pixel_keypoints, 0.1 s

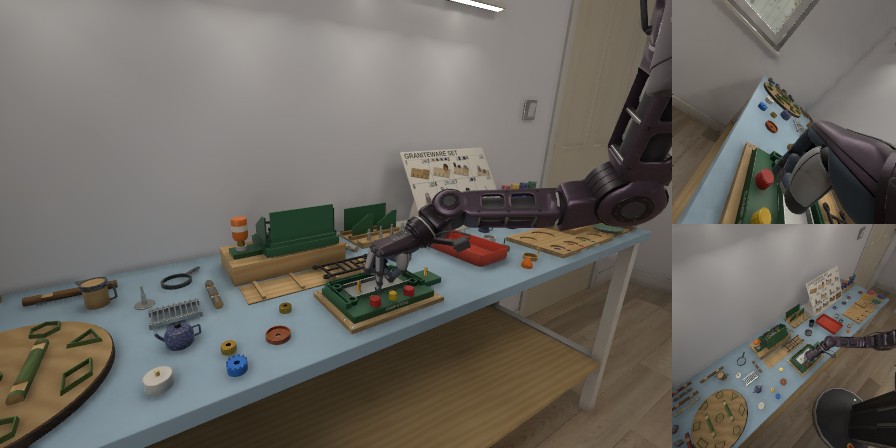R 80 118 618, -30 93 20, -92 -23 -32, 0, tips 17 37 68, 15 38 104, 5 37 62, -9 33 55, -18 32 50. Base. Camera 355, -1 -96 -29

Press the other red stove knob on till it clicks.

R561508503544596503535593503t500500500i499500500m500500500r500500500l500500500 B500500500
